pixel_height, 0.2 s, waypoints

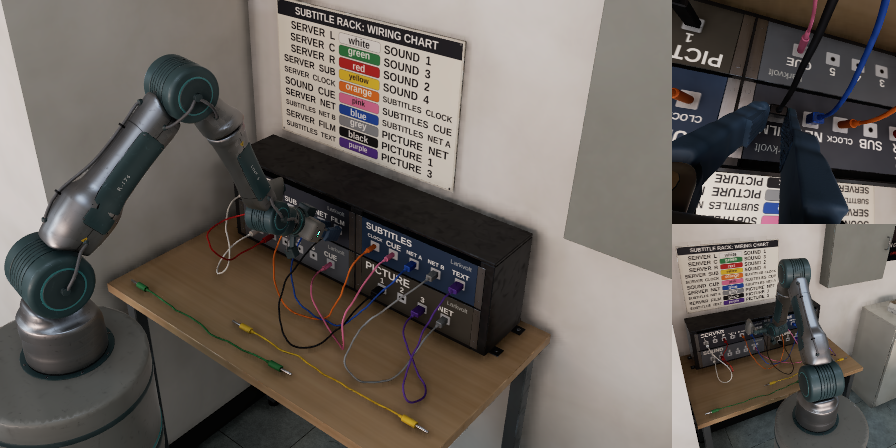R -28 990 1606, 50 54 67, -76 -10 65, 20. Base. Camera 1170, 0 52 85, 100 1 0

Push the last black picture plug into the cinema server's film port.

R329224182501499500492 B500499500
